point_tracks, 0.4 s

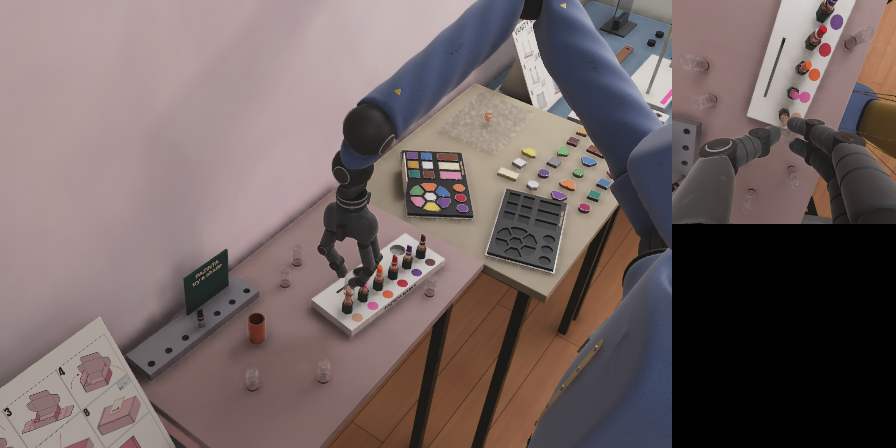R 26 98 1512, -2 77 64, 89 31 -34, 8, tips 0 -15 176, 15 13 177, -15 18 178. Camera 1211, 4 -75 -66
0: (349.5, 226.0, 1.435)
1: (341.7, 268.7, 1.516)
2: (353.9, 273.2, 1.507)
3: (0.000, -0.015, 0.176)
4: (0.015, 0.013, 0.177)
5: (-0.015, 0.018, 0.178)

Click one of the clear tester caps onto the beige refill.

0: (347.7, 235.1, 1.453)
1: (342.2, 277.6, 1.533)
2: (350.8, 280.8, 1.525)
3: (0.000, 0.001, 0.169)
4: (0.015, 0.003, 0.173)
5: (-0.015, 0.003, 0.172)
